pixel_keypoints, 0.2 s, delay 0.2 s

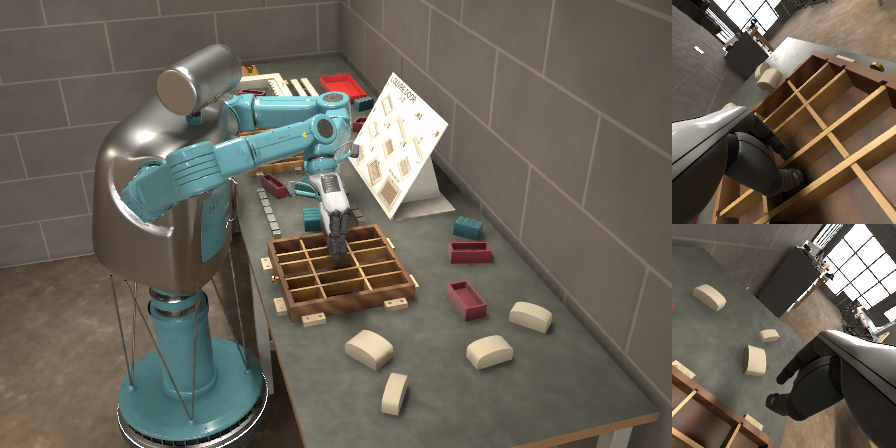R 4 29 1458, 3 87 49, 25 47 -85, 7, tips 15 31 124, 15 63 125, 6 43 74. L -4 78 1692, 5 88 48, -33 -44 84, 8, tips 16 -31 125, 16 -63 125, 6 -43 74. Base. Camera 978, -2 -86 -52

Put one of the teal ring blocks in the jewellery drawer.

R502438525499505529509521518t501483500i500516500m500501499 L495462494496524496500534493t500500500i500500500m500500500 B500500500
